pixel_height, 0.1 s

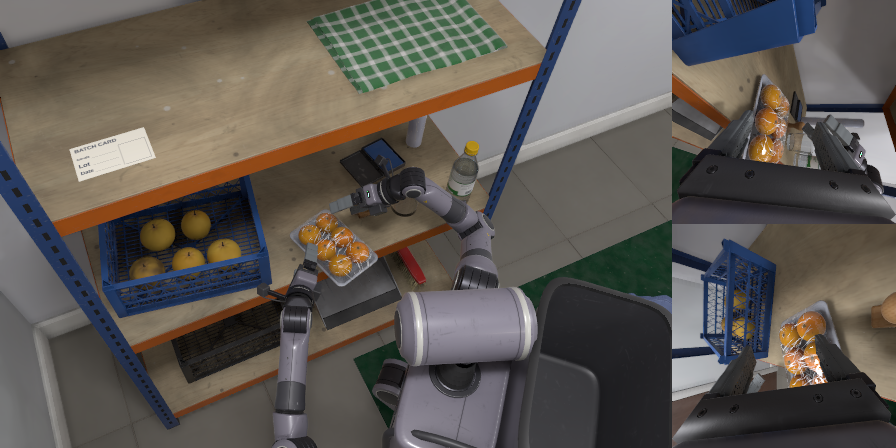R 57 1289 935, -77 63 7, 59 67 45, 83. L -41 1314 785, 7 35 94, 34 -89 30, 83. Camera 1428, 2 82 57, 100 -3 0

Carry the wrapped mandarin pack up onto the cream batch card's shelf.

R351211123491502516500 L305257110500500500500
